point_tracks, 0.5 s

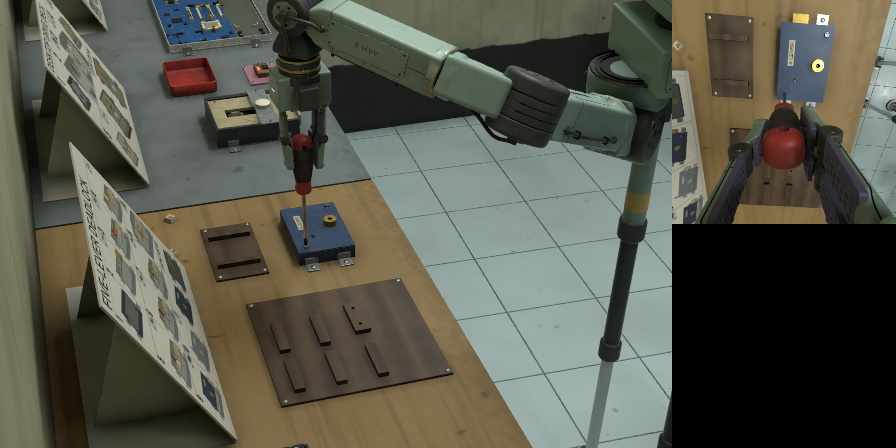R -53 -109 1753, 1 84 55, 94 -19 27, 31. Base. Camera 1063, -1 -84 -55
0: (299.0, 84.5, 1.688)
1: (285.9, 156.6, 1.746)
2: (316.7, 150.8, 1.760)
base: (0.000, 0.000, 0.000)

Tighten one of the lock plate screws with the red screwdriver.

0: (299.8, 84.4, 1.687)
1: (300.4, 160.4, 1.735)
2: (303.8, 147.3, 1.770)
